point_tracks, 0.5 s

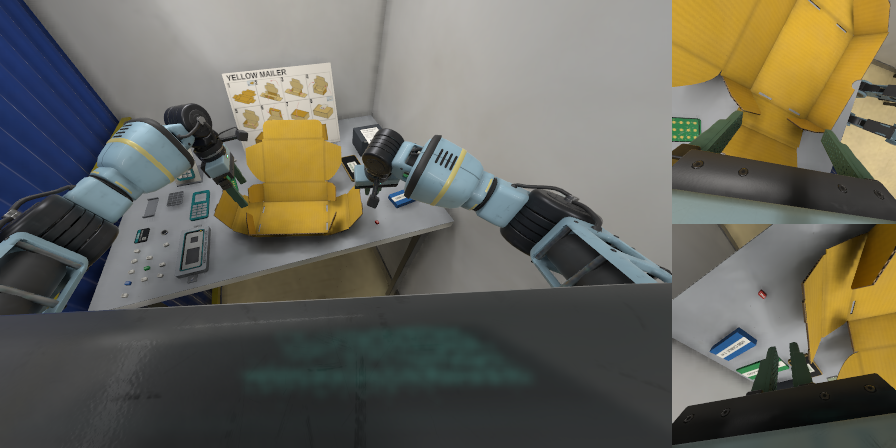R 108 -100 672, 4 24 97, -100 5 3, 17. L -273 -97 651, 26 63 73, 31 67 -68, 110. Base. Camera 1435, 0 -61 -79
0: (376.5, 171.0, 0.555)
1: (377.1, 189.3, 0.671)
2: (364.7, 189.9, 0.672)
10: (213.9, 154.6, 0.563)
11: (241.6, 203.2, 0.607)
12: (240.5, 177.8, 0.696)
base: (0.000, 0.000, 0.000)

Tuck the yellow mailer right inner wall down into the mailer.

0: (378.9, 186.1, 0.577)
1: (376.5, 200.9, 0.694)
2: (365.5, 201.2, 0.693)
10: (216.9, 154.5, 0.588)
11: (239.6, 202.7, 0.632)
12: (246.8, 175.4, 0.719)
